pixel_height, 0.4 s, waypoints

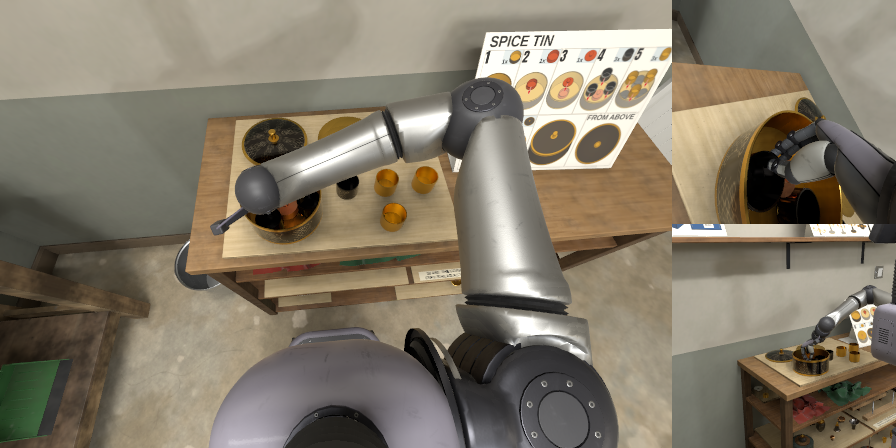R -150 518 293, 5 100 -5, -39 7 92, 0, tips 13 33 104, 20 44 105, 6 42 105, -9 36 47. Base. Head -5 64. Camera 591, 0 90 44, 100 0 0

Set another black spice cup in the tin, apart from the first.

R268211056500500500500t501515494i499495498m498491495r500500500 B500499500 E500500
